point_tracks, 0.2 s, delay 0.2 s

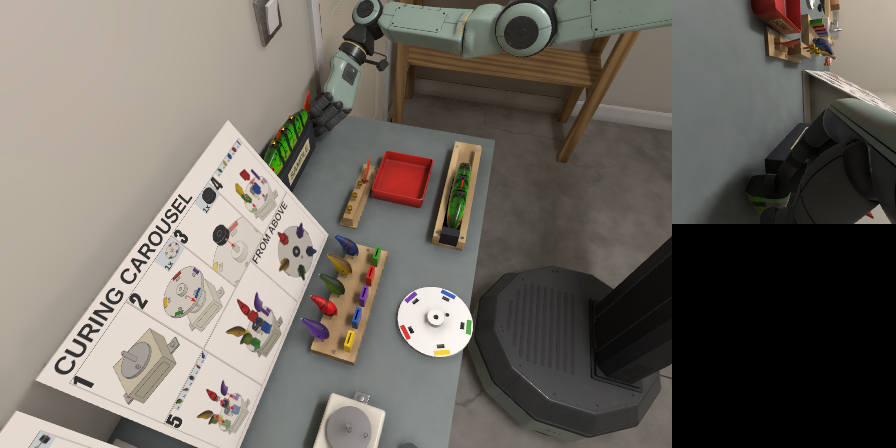R -49 -245 967, -66 50 56, 7 78 -62, 20, tips 19 29 149, 20 83 150, 8 52 90, -13 48 79. Base. Camera 669, -6 -59 -80
0: (348.5, 87.7, 0.900)
1: (314.5, 116.7, 0.980)
2: (315.1, 127.1, 0.955)
3: (0.019, 0.029, 0.149)
4: (0.020, 0.083, 0.150)
5: (0.008, 0.052, 0.090)
6: (-0.013, 0.048, 0.079)
base: (0.000, 0.000, 0.000)

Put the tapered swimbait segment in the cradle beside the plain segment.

0: (348.6, 87.5, 0.900)
1: (314.7, 117.5, 0.977)
2: (315.2, 125.8, 0.957)
3: (0.020, 0.036, 0.149)
4: (0.021, 0.077, 0.150)
5: (0.008, 0.053, 0.090)
6: (-0.013, 0.049, 0.079)
